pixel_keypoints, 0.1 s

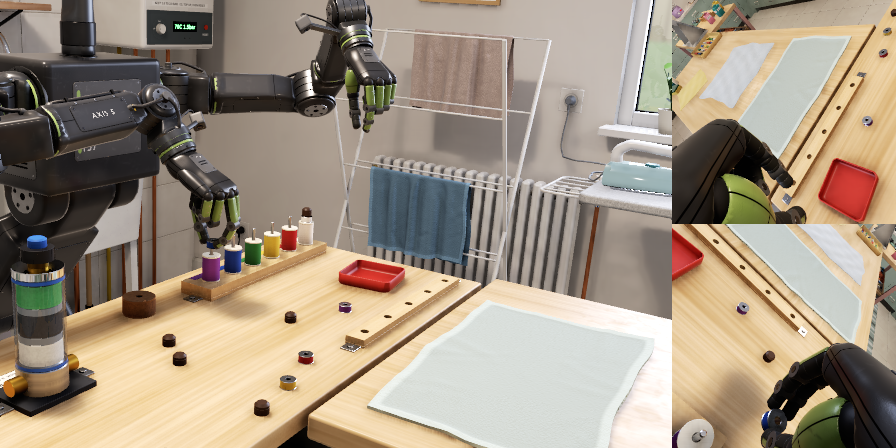R -197 21 1242, -6 96 26, 92 15 -36, 14, tips 16 31 125, 24 61 125, 6 60 126, -10 43 56, -22 41 51. L 47 -185 1423, -6 96 26, -50 -26 83, 8, tips 15 -30 125, 16 -64 126, 6 -43 74, -10 -40 66, -21 -39 59. Base. Camera 476, 6 -96 -26

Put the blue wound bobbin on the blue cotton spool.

R390395539382501536393503541t500513496i499495499m500492497r500500500l501500500 L529249500520346502530350498t500500500i500500500m500500500r500500500l500500499 B500500500
